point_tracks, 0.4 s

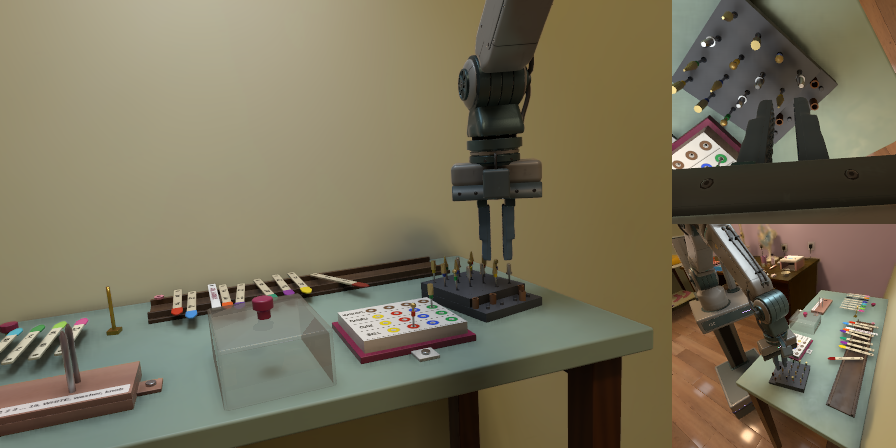R 220 36 660, 8 98 16, 96 -3 -28, 16. Camera 232, -8 -98 -16
0: (493.6, 161.4, 0.641)
1: (482.4, 249.7, 0.665)
2: (509.8, 249.2, 0.655)

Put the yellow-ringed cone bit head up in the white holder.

0: (492.6, 179.2, 0.645)
1: (481.5, 266.3, 0.669)
2: (508.7, 266.1, 0.659)
